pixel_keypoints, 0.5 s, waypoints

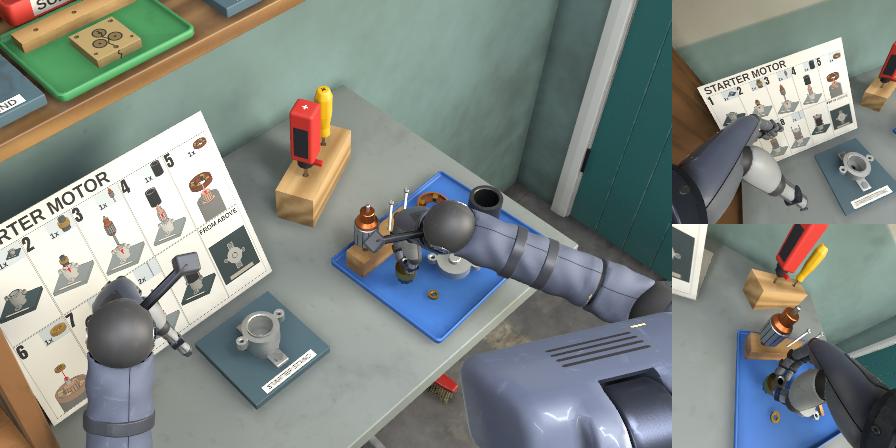R 115 59 1387, -1 66 75, -24 -73 64, 15, tips 15 32 124, 24 62 126, 6 61 125, -9 40 58, -21 39 53. L -236 128 1132, 28 41 87, 69 55 -47, 96, tips 15 12 123, 21 -106 124, 4 -106 125, -13 -107 122, -28 -104 102. Base. Camera 1145, 1 -66 -75

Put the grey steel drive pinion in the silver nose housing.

R538452442538539450533525443t501511497i499494498m500496498r500501499l500502498 L276597500
